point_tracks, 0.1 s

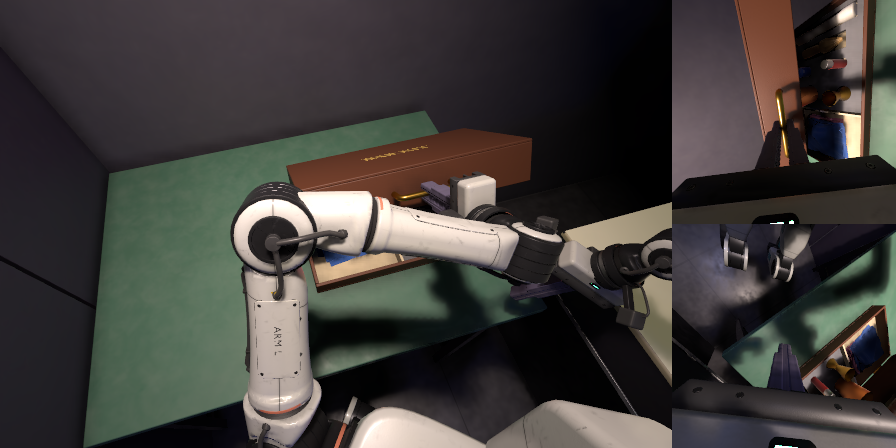R 368 138 684, -37 38 85, -83 -54 -12, 0. L 178 -60 645, -21 -37 91, 16 90 40, 11. Base. Camera 1584, -1 -53 -85
0: (575.5, 277.0, 0.582)
1: (521.6, 294.0, 0.685)
2: (513.9, 288.9, 0.683)
10: (463.5, 212.7, 0.536)
11: (429.0, 198.9, 0.651)
12: (428.2, 183.3, 0.639)
base: (0.000, 0.000, 0.000)

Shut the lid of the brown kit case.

0: (575.5, 277.0, 0.582)
1: (521.6, 293.9, 0.685)
2: (513.9, 288.8, 0.683)
10: (464.5, 241.2, 0.556)
11: (430.8, 220.8, 0.670)
12: (430.2, 211.5, 0.662)
